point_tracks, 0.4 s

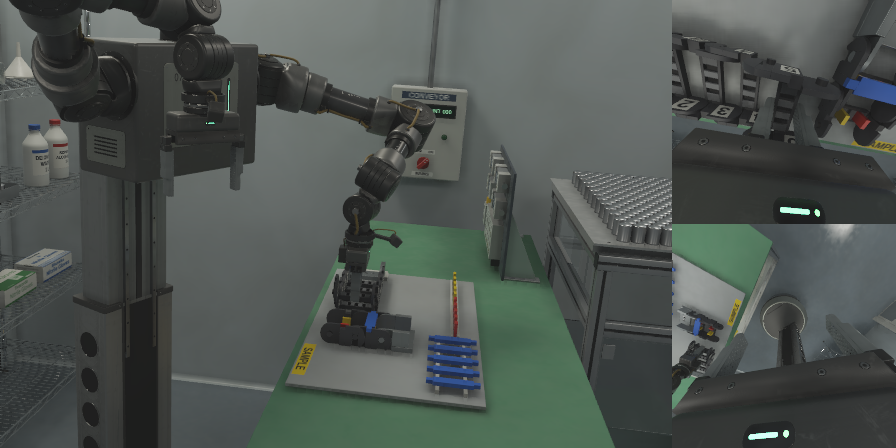R -221 -64 1268, -5 96 26, -81 11 -58, 110. L 46 163 1790, -6 96 26, -13 25 -96, 27. Base. Camera 687, 6 -96 -26
0: (202.4, 111.7, 1.237)
1: (236.4, 181.4, 1.305)
2: (164.8, 187.5, 1.231)
10: (358.2, 243.8, 1.759)
11: (353.6, 296.3, 1.768)
12: (355.7, 289.6, 1.813)
base: (0.000, 0.000, 0.000)

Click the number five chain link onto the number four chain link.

0: (202.5, 111.7, 1.237)
1: (236.5, 181.3, 1.306)
2: (164.9, 187.5, 1.231)
10: (357.5, 254.7, 1.766)
11: (353.5, 305.0, 1.787)
12: (354.4, 302.0, 1.807)
